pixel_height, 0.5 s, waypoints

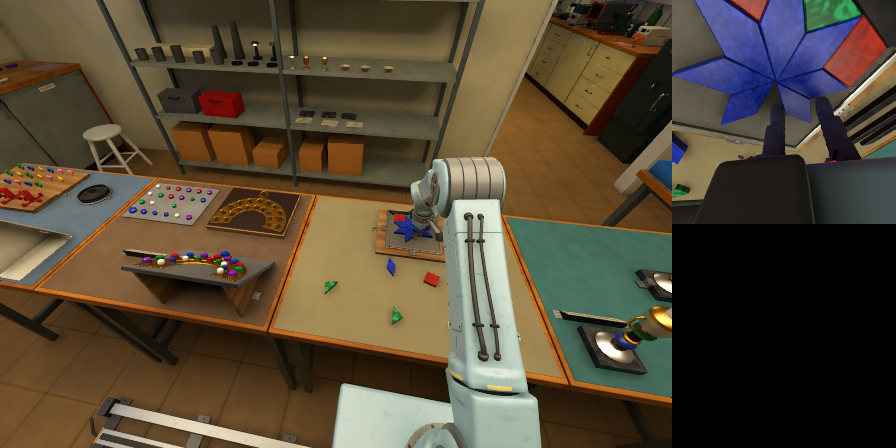R 294 664 623, 15 98 10, 80 -18 57, 32. Base. Camera 703, 0 71 71, 100 0 0

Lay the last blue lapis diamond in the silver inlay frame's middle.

R420231045500500500499 B500500500
